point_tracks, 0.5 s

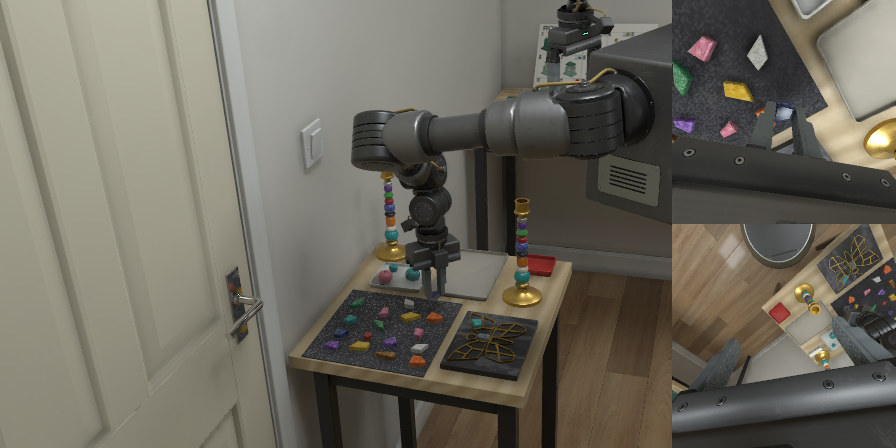R 478 -280 1690, 9 90 42, -78 33 -54, 110. L 218 147 1854, 9 90 42, 94 -22 27, 21. Camera 989, -9 -90 -42
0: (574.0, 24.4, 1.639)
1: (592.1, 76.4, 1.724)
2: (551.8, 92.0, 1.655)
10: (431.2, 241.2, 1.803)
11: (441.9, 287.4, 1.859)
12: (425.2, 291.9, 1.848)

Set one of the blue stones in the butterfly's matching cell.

0: (574.0, 24.4, 1.638)
1: (592.1, 76.4, 1.724)
2: (551.7, 92.0, 1.654)
10: (445.9, 269.5, 1.678)
11: (456.4, 321.1, 1.724)
12: (439.7, 319.9, 1.734)
